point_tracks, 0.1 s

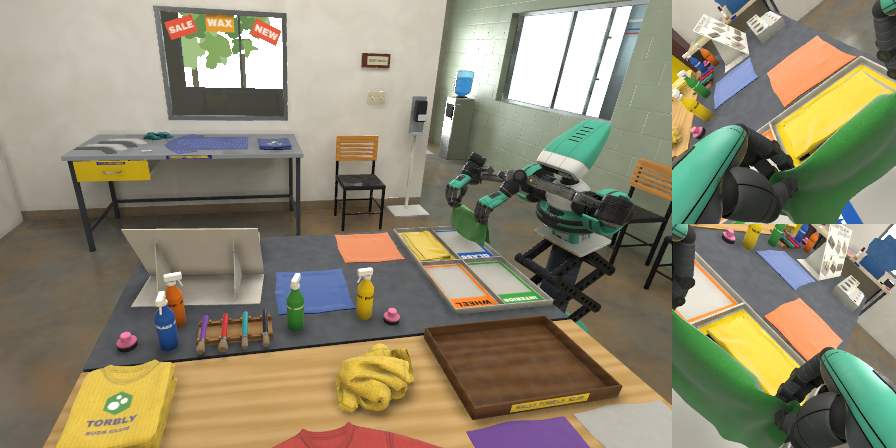R 551 -90 1786, -3 94 34, -88 13 -45, 1, tips 11 43 122, 20 57 126, 3 62 127, -13 53 122, -28 53 109. L 610 -17 1629, -7 88 47, 98 -2 18, 0, tips 20 -49 121, 25 -61 126, 4 -54 123, -12 -52 122, -28 -54 109. Base. Camera 806, 4 -91 -41
0: (459.2, 177.6, 1.746)
1: (457.3, 203.1, 1.791)
2: (453.8, 203.6, 1.782)
3: (0.011, 0.043, 0.122)
4: (0.020, 0.057, 0.126)
5: (0.003, 0.062, 0.127)
6: (-0.013, 0.053, 0.122)
7: (-0.028, 0.053, 0.109)
10: (488.6, 192.6, 1.573)
11: (483.5, 218.9, 1.631)
12: (479.1, 219.0, 1.628)
13: (0.020, -0.049, 0.121)
14: (0.025, -0.061, 0.126)
15: (0.004, -0.054, 0.123)
16: (-0.012, -0.052, 0.122)
17: (-0.028, -0.054, 0.109)
base: (0.000, 0.000, 0.000)

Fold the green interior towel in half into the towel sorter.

0: (459.2, 177.7, 1.745)
1: (457.2, 203.2, 1.790)
2: (453.9, 203.6, 1.782)
3: (0.021, 0.080, 0.100)
4: (0.020, 0.033, 0.114)
5: (0.005, 0.046, 0.119)
6: (-0.013, 0.051, 0.122)
7: (-0.028, 0.054, 0.109)
10: (488.7, 192.7, 1.572)
11: (483.6, 219.1, 1.630)
12: (479.2, 219.2, 1.627)
13: (0.021, -0.078, 0.101)
14: (0.019, -0.035, 0.115)
15: (0.005, -0.046, 0.120)
17: (-0.028, -0.055, 0.109)
base: (0.001, 0.061, -0.033)
